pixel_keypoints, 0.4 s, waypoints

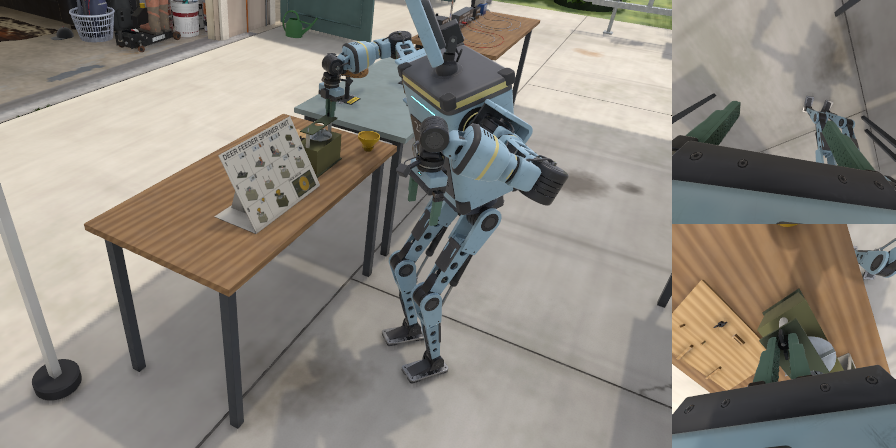R -25 -472 2372, -5 83 55, 66 45 -61, 14. L 224 -41 1440, -5 83 56, -34 -54 77, 110. Base. Camera 1134, 5 -83 -55

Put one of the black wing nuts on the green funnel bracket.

R495294501489332505499339498 L591413500 B500500500
